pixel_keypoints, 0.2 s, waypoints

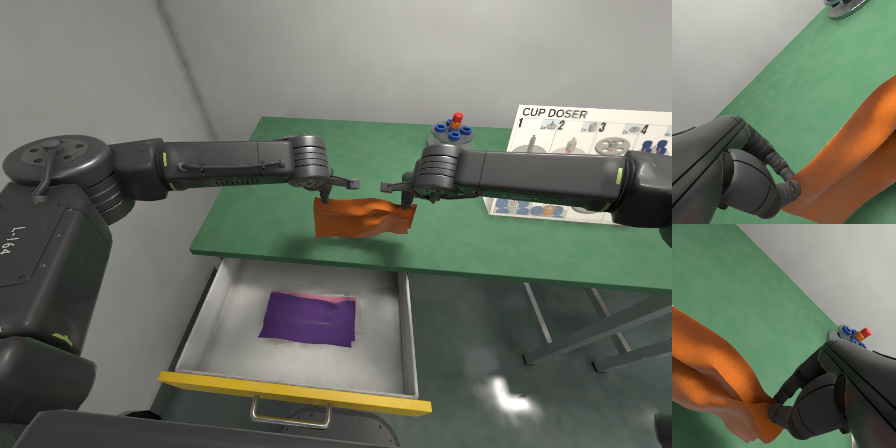R 159 -44 604, 0 64 77, 9 -77 64, 0, tips 13 35 103, 13 48 105, 6 38 53, -8 36 47, -18 35 43. L -25 -59 614, 0 64 77, -10 76 -64, 0, tips 13 -34 103, 14 -46 104, 6 -38 52, -8 -36 47, -18 -35 43. Base. Head 5 50. Camera 1439, 0 -64 -77

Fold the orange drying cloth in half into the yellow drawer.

R578407499567475499567466499t501511495i502488496m500500500r500499501l500499500 L486397500t500491496i502509497m500500500r500500500l500500500 B447529500
